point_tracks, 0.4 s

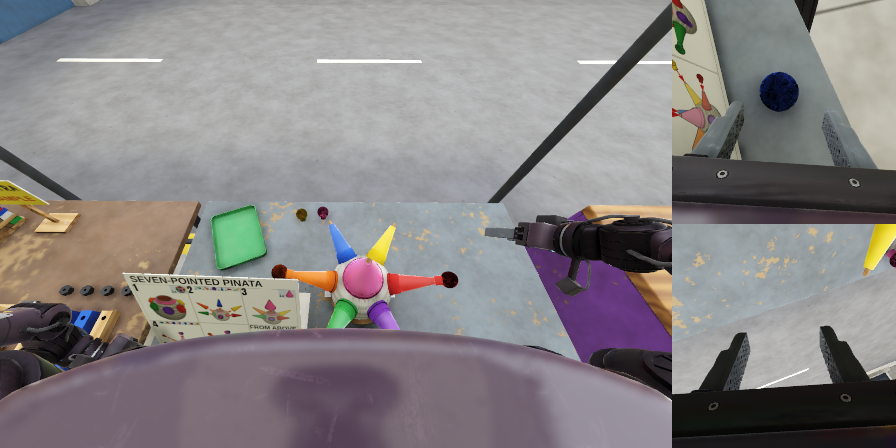R 404 26 544, -26 -3 97, -95 -16 -26, 62. L -478 387 576, 65 61 45, -39 78 -50, 70. Base. Head 0 57. Camera 1559, 0 -54 -84
0: (562.5, 238.4, 0.428)
1: (514.0, 236.0, 0.555)
2: (488.2, 230.9, 0.533)
10: (96.8, 357.1, 0.522)
11: (134.8, 393.4, 0.554)
12: (162.9, 354.5, 0.599)
base: (0.000, 0.000, 0.000)
head: (-0.002, 1.002)

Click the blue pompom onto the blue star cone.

0: (562.7, 238.5, 0.428)
1: (514.1, 236.1, 0.554)
2: (488.3, 231.0, 0.533)
10: (120.1, 361.5, 0.546)
11: (155.6, 395.8, 0.578)
12: (180.9, 358.1, 0.623)
